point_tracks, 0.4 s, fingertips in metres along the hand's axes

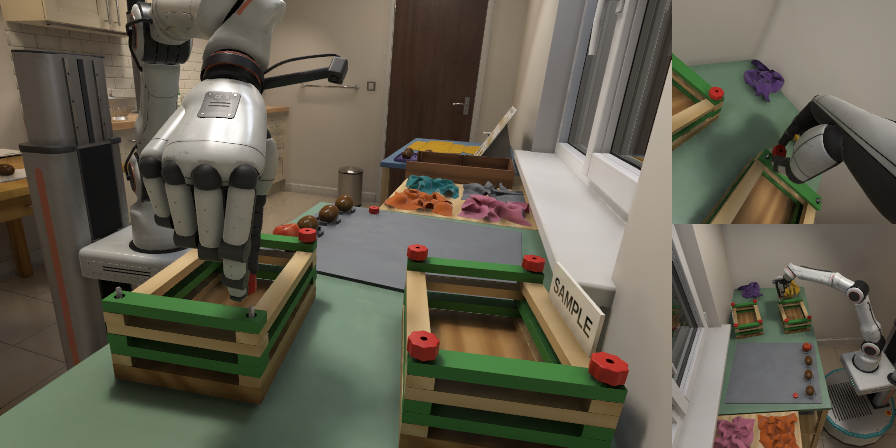R -97 50 426, -4 95 32, -1 32 -95, 10, tips 22 44 176, 22 87 177, 9 64 89, -15 61 80, -31 60 72. Base. Camera 347, 4 -95 -32
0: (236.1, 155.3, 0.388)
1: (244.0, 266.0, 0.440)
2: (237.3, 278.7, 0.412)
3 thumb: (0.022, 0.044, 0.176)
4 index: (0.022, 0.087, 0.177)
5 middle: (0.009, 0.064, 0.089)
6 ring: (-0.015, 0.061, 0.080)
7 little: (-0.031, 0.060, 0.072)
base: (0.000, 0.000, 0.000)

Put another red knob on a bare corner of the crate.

0: (245.0, 161.1, 0.394)
1: (250.7, 271.5, 0.442)
2: (246.7, 279.9, 0.423)
3 thumb: (0.022, 0.055, 0.173)
4 index: (0.024, 0.077, 0.174)
